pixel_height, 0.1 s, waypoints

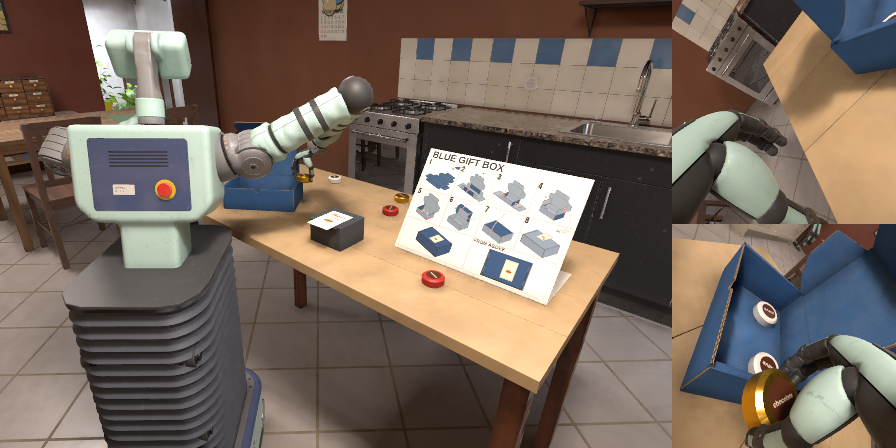R -109 431 1364, 1 100 7, -81 -3 58, 50, tips 13 7 105, 18 69 105, 4 69 105. L -567 423 1474, -6 99 9, -60 4 -80, 75, tips 13 4 104, 18 -83 105, 3 -83 105. Base. Camera 545, 0 41 91, 100 -1 0

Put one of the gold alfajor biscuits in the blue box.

R282174116503515498485t501516499i499489499m500493499 L181164123500500500501t500501500i500500500m500500500 B500500500
